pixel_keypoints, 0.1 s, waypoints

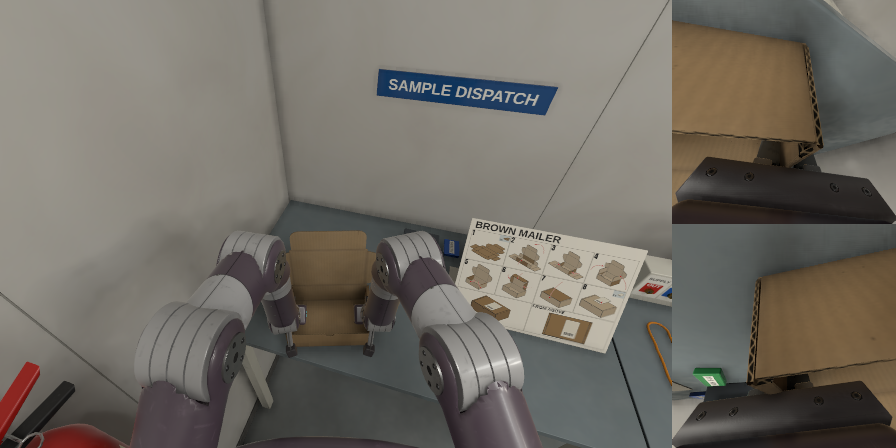R 95 259 952, -1 22 97, -100 2 -1, 13. L -133 256 947, -7 20 98, -100 -4 -6, 15. Base. Camera 873, 0 -72 -69

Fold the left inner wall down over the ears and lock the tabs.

R536639507536632507527633507 L451637509449632508458632507 B500500500
